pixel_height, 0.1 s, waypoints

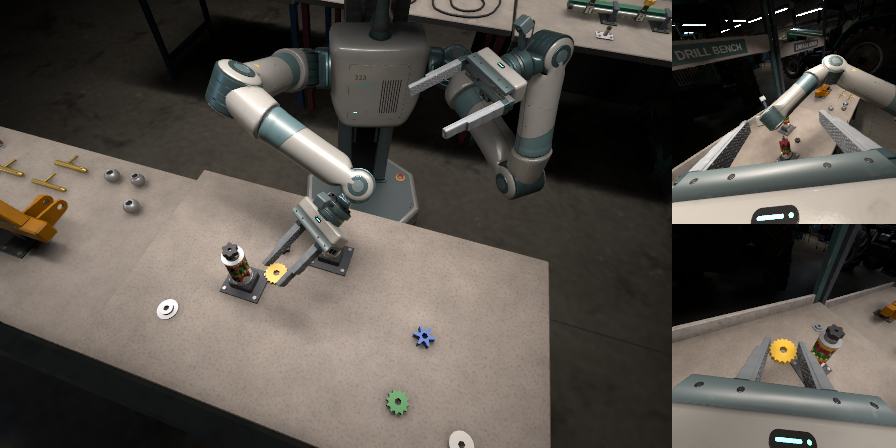R -128 694 344, -68 53 -50, -58 0 81, 50. L 192 452 584, -90 26 -36, -37 -1 93, 128. Base. Camera 872, 0 83 56, 100 0 0

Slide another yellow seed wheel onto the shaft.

R294246198501489500495 L430108421500500500500 B499500500
